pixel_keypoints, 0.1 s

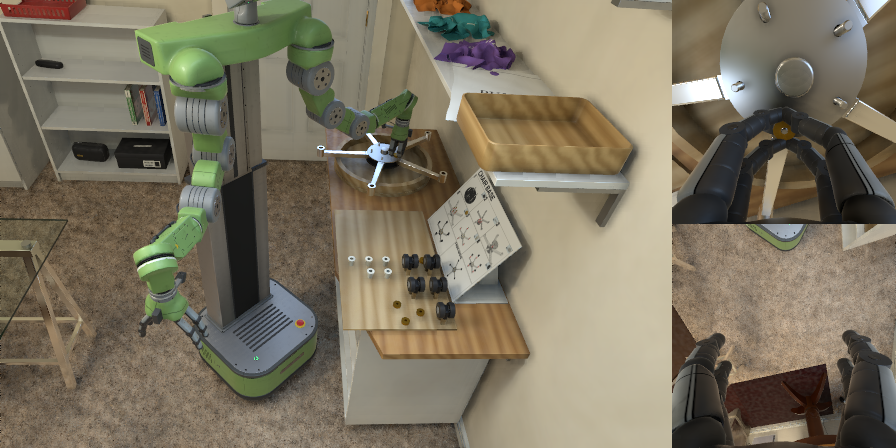R -404 271 1180, -7 75 65, 98 18 -10, 126, tips 18 -74 147, 18 74 147, -18 74 147, -18 -74 147. L 265 -304 2072, -7 75 65, 42 -57 71, 0, tips 19 2 145, 18 -5 146, -18 -2 145, -18 6 146. Base. Camera 1978, 7 -75 -65

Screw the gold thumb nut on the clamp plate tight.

R330614500311652500366669500 L563359500561394499557396501t499494497i500511495m500508495r500487494 B500500500
